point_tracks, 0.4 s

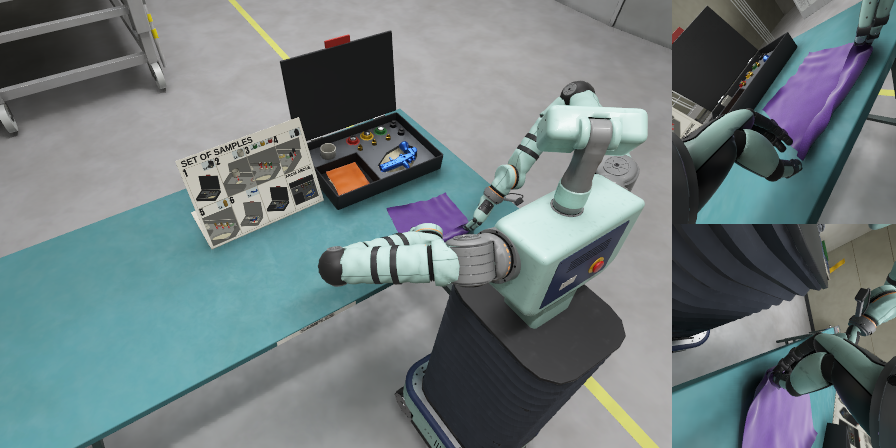R 432 7 1514, -31 47 83, -56 62 -56, 0, tips 12 38 102, 17 45 105, 3 44 103. L 248 75 1446, 3 63 78, 16 77 -62, 22, tips 12 -22 104, 18 -56 105, 3 -56 105. Base. Camera 1180, 0 -66 -75
0: (489.7, 206.8, 1.415)
1: (469.4, 223.4, 1.520)
2: (466.9, 227.2, 1.509)
3: (0.012, 0.038, 0.102)
4: (0.017, 0.045, 0.105)
5: (0.003, 0.044, 0.103)
10: (419.3, 223.0, 1.353)
11: (416.8, 252.7, 1.433)
12: (413.2, 242.0, 1.459)
13: (0.012, -0.022, 0.104)
14: (0.018, -0.056, 0.105)
15: (0.003, -0.056, 0.105)
base: (0.000, 0.000, 0.000)

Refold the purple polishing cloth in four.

0: (494.8, 211.9, 1.418)
1: (471.9, 227.3, 1.521)
2: (470.0, 231.4, 1.510)
3: (0.015, 0.049, 0.097)
4: (0.017, 0.034, 0.100)
5: (0.004, 0.042, 0.102)
10: (419.3, 223.0, 1.353)
11: (416.8, 252.8, 1.433)
12: (413.2, 242.0, 1.459)
